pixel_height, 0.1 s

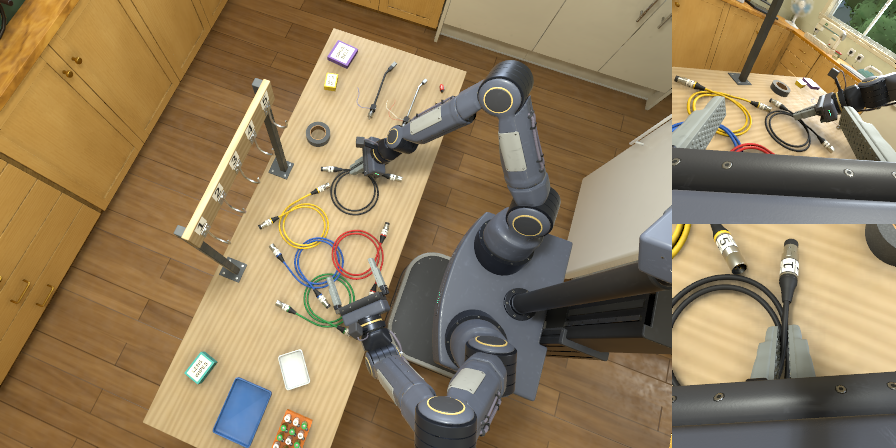R 51 1194 527, -56 83 -3, -4 0 100, 8. L 33 1024 170, -33 7 94, 85 -41 33, 110. Base. Camera 1222, -1 96 28, 100 1 0

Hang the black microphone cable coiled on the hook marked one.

R354166055500500500492 L350272197
